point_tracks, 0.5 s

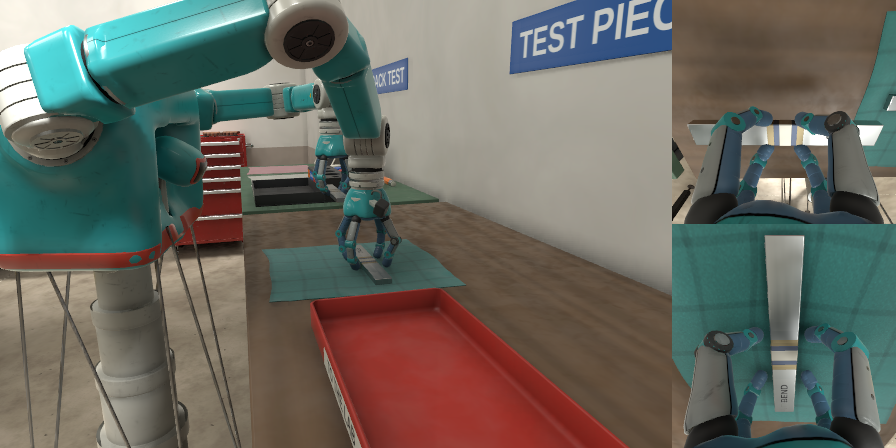R 55 60 836, 2 97 23, -83 -11 54, 62, tips 0 -38 123, 38 0 123, 0 38 123, -38 0 123. L -4 -79 1082, 3 97 23, 83 11 -55, 37, tips 0 25 122, 26 0 122, 0 -25 122, -26 0 122. Base. Camera 267, -3 -97 -23
0: (365.8, 189.8, 0.809)
1: (386.7, 259.9, 0.814)
2: (346.5, 253.0, 0.858)
3: (0.000, -0.038, 0.123)
4: (0.038, 0.000, 0.123)
5: (0.000, 0.038, 0.123)
6: (-0.038, 0.000, 0.123)
10: (331.7, 136.1, 1.055)
11: (343.5, 189.7, 1.067)
12: (323.1, 188.0, 1.098)
13: (0.000, 0.025, 0.122)
14: (0.026, 0.000, 0.122)
15: (0.000, -0.025, 0.122)
16: (-0.026, 0.000, 0.122)
base: (0.000, 0.000, 0.000)

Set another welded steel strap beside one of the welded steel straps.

0: (369.5, 160.4, 0.784)
1: (391.1, 233.0, 0.789)
2: (349.4, 227.3, 0.833)
3: (0.000, -0.039, 0.123)
10: (331.8, 135.8, 1.047)
11: (341.1, 189.5, 1.063)
12: (325.8, 188.3, 1.086)
13: (0.000, -0.001, 0.107)
14: (-0.011, 0.000, 0.097)
15: (0.000, 0.012, 0.096)
16: (0.011, 0.000, 0.096)
